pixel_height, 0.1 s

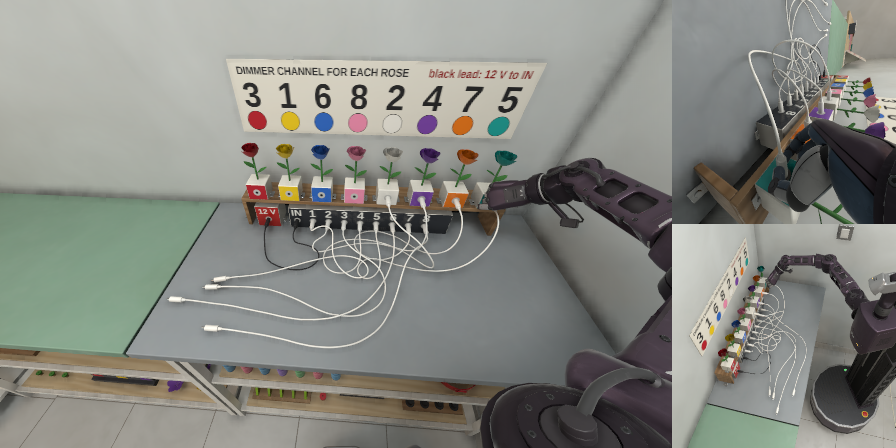R 397 422 520, 18 71 69, -98 21 5, 2, tips 16 28 91, 15 48 93, 6 38 52, -8 36 47, -19 35 43. Base. Camera 543, 0 68 73, 100 0 0

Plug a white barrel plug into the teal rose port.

R490205122500500500498t501518488i504482487m500500500r500499500l501500499 B500500500
